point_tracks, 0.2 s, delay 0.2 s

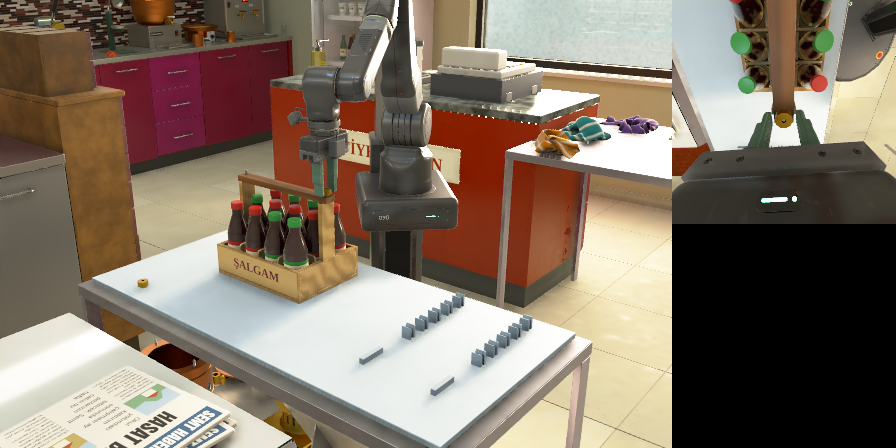R -23 -78 1597, 2 94 34, 61 -28 74, 34. Base. Camera 724, -2 -94 -34
0: (323.0, 132.9, 1.556)
1: (316.8, 190.2, 1.577)
2: (332.2, 184.1, 1.617)
base: (0.000, 0.000, 0.000)

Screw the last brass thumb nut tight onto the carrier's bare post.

0: (322.8, 124.1, 1.549)
1: (316.7, 181.7, 1.570)
2: (332.0, 175.9, 1.609)
